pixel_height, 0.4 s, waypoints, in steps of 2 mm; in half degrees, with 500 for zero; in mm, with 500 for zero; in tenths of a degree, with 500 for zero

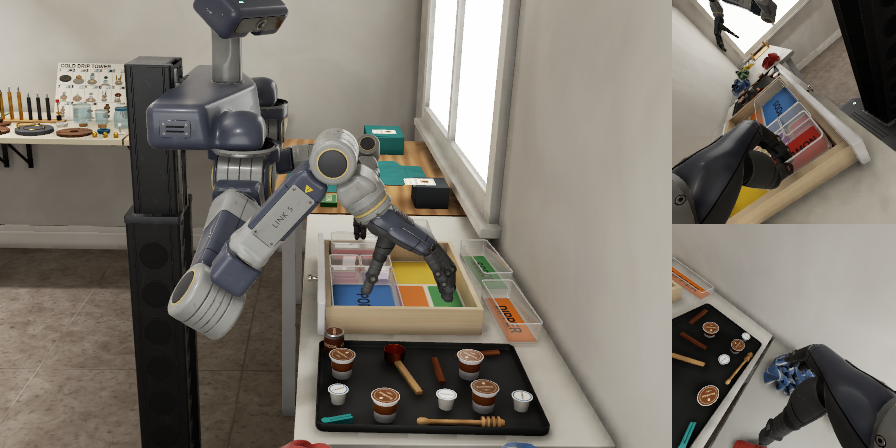R 117 462 1041, 0 100 0, 100 0 2, 96, tips 15 -12 123, 21 106 124, 4 106 125, -13 107 122, -28 104 102. L 78 665 1841, -1 99 -12, 2 12 99, 0, tips 15 -42 124, 23 -54 125, 6 -53 125, -10 -43 56, -22 -42 51. Base. Camera 1531, 1 33 94, 100 -2 0

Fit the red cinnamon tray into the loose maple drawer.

R405287535500500500500 L357236429500500501500t506461477i496521490m498519488r500500500l501500500 B500500500
